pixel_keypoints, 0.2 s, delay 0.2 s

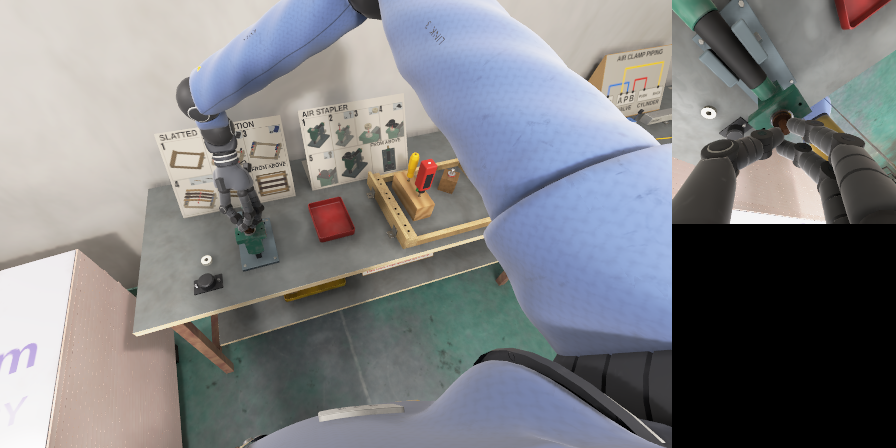R -259 0 850, 10 87 49, 92 11 -39, 0, tips 0 -11 175, 15 13 178, -15 0 173. Base. Head -17 51. Camera 851, 0 -63 -78

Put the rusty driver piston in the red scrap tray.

R396438497406497497411498497t500513494i500486494m500498499 B500500500
